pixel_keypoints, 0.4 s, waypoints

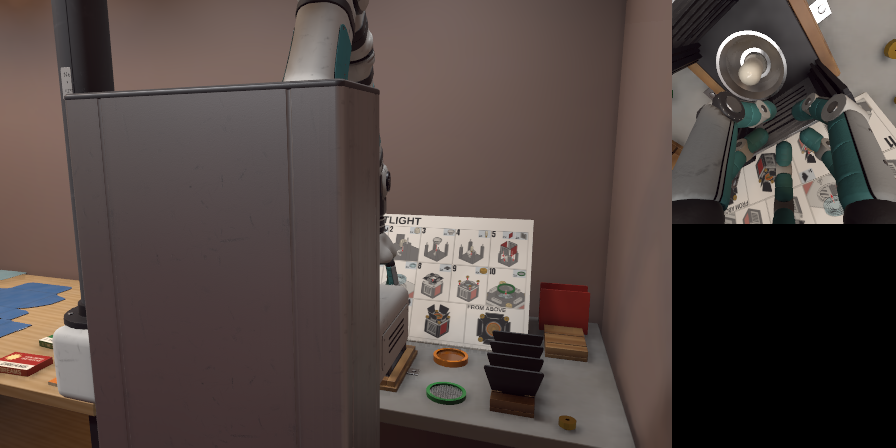R 75 160 1088, 3 98 22, 34 -22 92, 34, tips 0 -26 146, 24 -7 146, 15 20 146, -15 20 146, -24 -7 146. Base. Camera 1262, -1 -99 -17

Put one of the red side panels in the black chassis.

R559477493555568490562555496t500500500i500500500m500500500r500500500l500500500 B500500500
